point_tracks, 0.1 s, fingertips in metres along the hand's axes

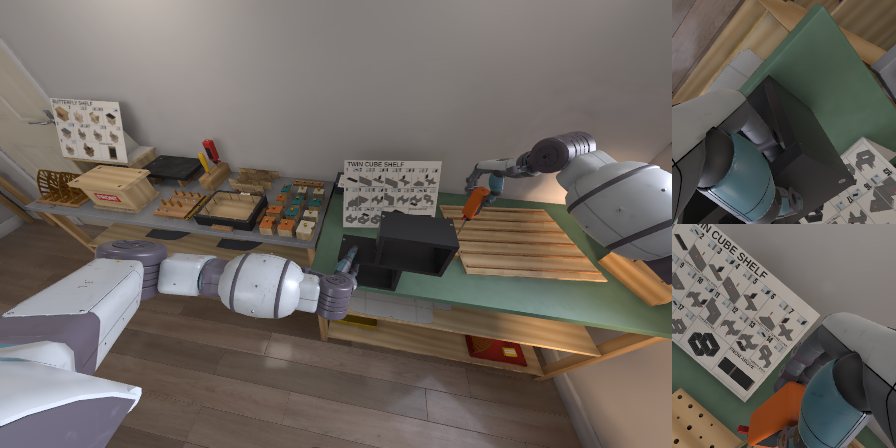R 469 -92 747, 0 68 73, -18 -72 67, 34, tips 7 28 151, 30 79 154, 7 86 155. L 62 108 771, 40 -65 65, 0 -71 -70, 10, tips 22 -37 155, 29 -66 154, 6 -67 153. Base. Camera 757, 0 -71 -71
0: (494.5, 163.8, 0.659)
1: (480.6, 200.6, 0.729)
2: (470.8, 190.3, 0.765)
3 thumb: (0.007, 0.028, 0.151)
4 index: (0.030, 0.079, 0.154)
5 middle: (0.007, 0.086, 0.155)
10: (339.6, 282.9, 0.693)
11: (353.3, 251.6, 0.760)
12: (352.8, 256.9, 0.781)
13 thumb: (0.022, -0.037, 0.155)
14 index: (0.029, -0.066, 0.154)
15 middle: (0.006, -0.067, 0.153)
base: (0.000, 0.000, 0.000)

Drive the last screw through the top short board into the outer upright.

0: (492.1, 168.0, 0.669)
1: (477.2, 202.4, 0.744)
2: (470.4, 194.9, 0.770)
3 thumb: (0.021, 0.069, 0.138)
4 index: (0.029, 0.056, 0.145)
5 middle: (0.007, 0.071, 0.150)
10: (339.7, 283.0, 0.692)
11: (353.3, 252.6, 0.763)
12: (352.9, 256.1, 0.777)
13 thumb: (0.024, -0.055, 0.150)
14 index: (0.029, -0.055, 0.150)
15 middle: (0.007, -0.062, 0.150)
